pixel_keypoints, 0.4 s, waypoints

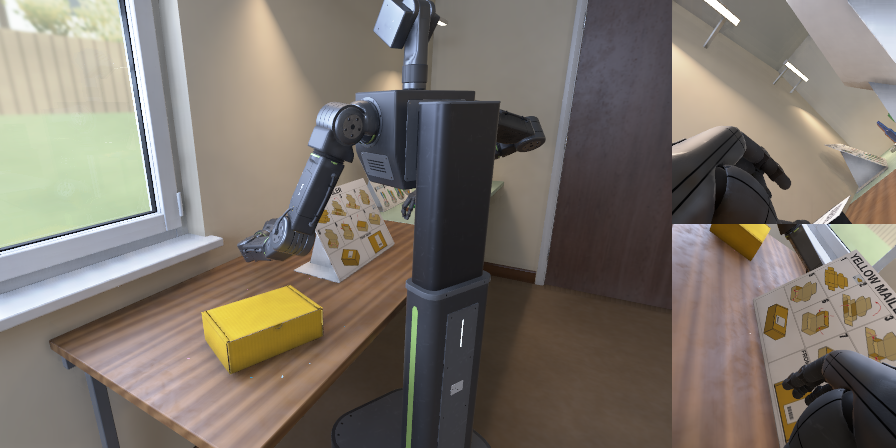R 304 -31 1440, 2 96 29, -96 10 -27, 80, tips 13 -7 104, 17 86 105, 3 86 105, -11 86 102, -24 85 87. L -184 29 1420, 34 24 91, -18 97 -19, 18, tips 13 -18 105, 13 -61 106, 5 -37 63, -9 -33 55, -18 -33 50. Base. Camera 552, -1 -96 -29

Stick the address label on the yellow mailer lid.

R582438499591484499569488501t500501500i500500500m499500500r500499500l500500501 L437506519451527517454508519t500500500i500500500m500500500r501500500l500500501 B500500500
